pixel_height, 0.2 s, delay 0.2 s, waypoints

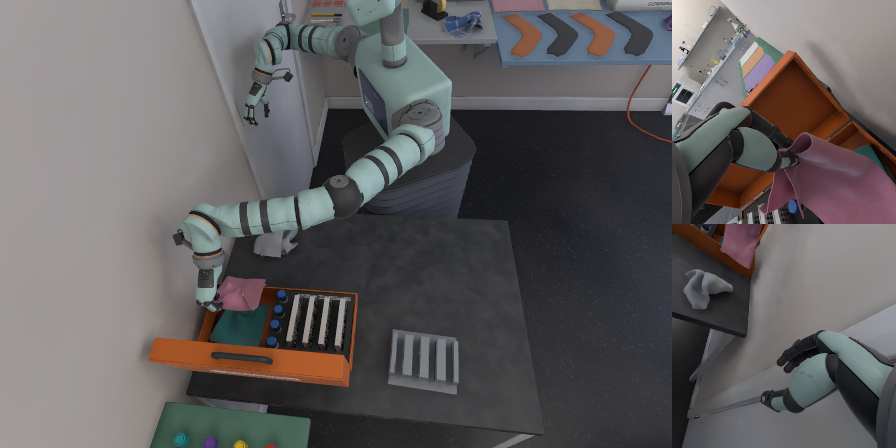R -309 789 1019, 0 100 0, -67 0 -74, 36, tips 13 15 104, 18 64 105, 4 64 105. L -338 794 374, 0 100 3, 5 -3 100, 0, tips 12 -33 105, 19 -41 105, 3 -40 106. Base. Camera 1010, -6 80 59, 100 8 0

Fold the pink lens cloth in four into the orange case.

R260117221500500500499t500501500i500500500m500500500 L215306217497501501500t503477490i497514493m501508495 B500500500
